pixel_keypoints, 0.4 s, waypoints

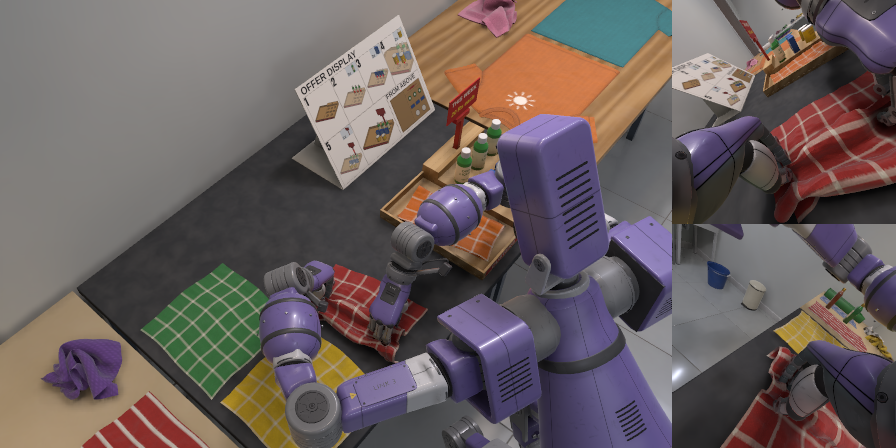R 122 237 1413, 3 64 77, -53 66 -53, 15, tips 15 35 124, 21 71 126, 4 58 125, -13 53 122. L -31 171 1474, 4 63 78, -46 70 -54, 0, tips 16 -43 122, 20 -57 125, 4 -55 124, -12 -52 122. Base. Camera 1256, -3 -64 -77

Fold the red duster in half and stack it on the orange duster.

R556613504556651501552661507t500506500i500498499m500493500r500494499 L483565502484614502488605502t502484493i500513495m500504498r500499500 B501500500
